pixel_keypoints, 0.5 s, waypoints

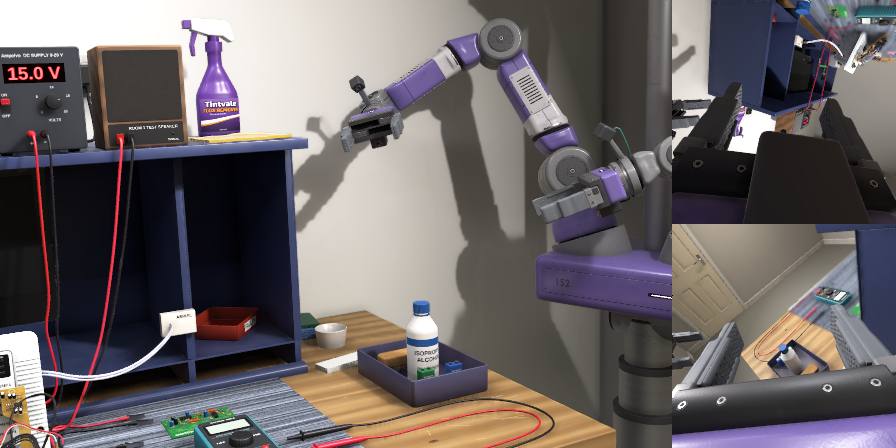R 68 -170 1531, -13 38 -92, -95 23 22, 90. L 353 -24 1312, -91 38 17, -12 15 -98, 83. Camera 494, -4 -99 -16

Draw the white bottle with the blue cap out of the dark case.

R547405479575429480516445476 L743413479692494490696501463
